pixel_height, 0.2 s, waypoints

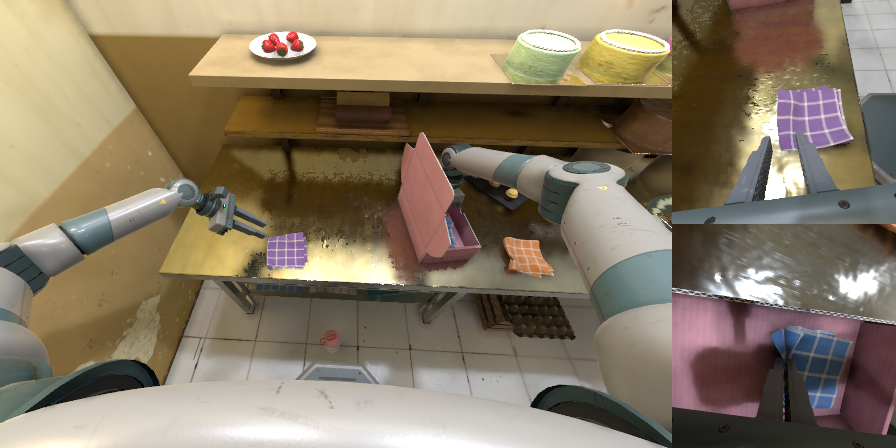R 367 733 521, 2 96 -26, 10 -26 -96, 3. L -248 685 465, 61 78 9, 14 0 -99, 34. Base. Head 3 54. Camera 760, 0 81 58, 100 0 0

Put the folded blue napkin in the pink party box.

R435223023495500499507 L261228075 B500500500
